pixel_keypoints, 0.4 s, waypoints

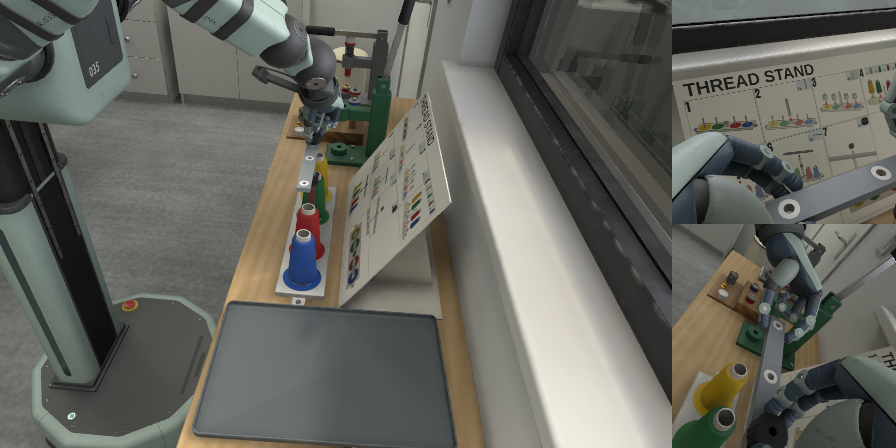R -42 -166 877, -23 71 67, 44 -54 72, 20, tips 12 24 104, 20 56 105, 5 57 105, -8 34 53. L -34 -235 993, -10 99 -11, -100 -10 1, 22, tips 12 -22 104, 20 -57 105, 6 -57 105, -8 -34 55. Base. Camera 1430, 7 -78 -62

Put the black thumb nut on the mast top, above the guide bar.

R480279489468366514482365486t502520493i499489497m500490496r500500497 L489250501t501500500i500501500m499501500r500500500 B500500500
